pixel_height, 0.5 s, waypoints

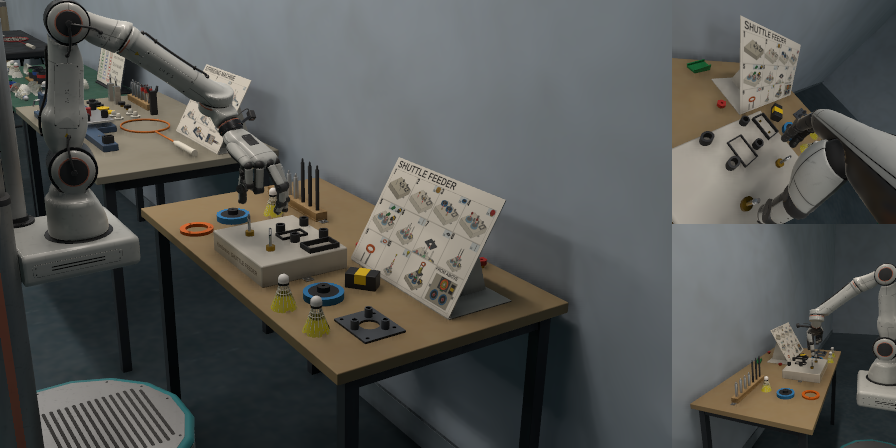R -195 708 2097, 1 100 -6, 77 -4 -64, 118, tips 22 -4 177, 34 136 178, 9 136 178, -14 57 93, -31 56 85. Base. Camera 875, 0 35 94, 100 0 0

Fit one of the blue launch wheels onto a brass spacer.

R243183156503512501497t500501500i500499500m500499500r500500501l501500500 B500500500
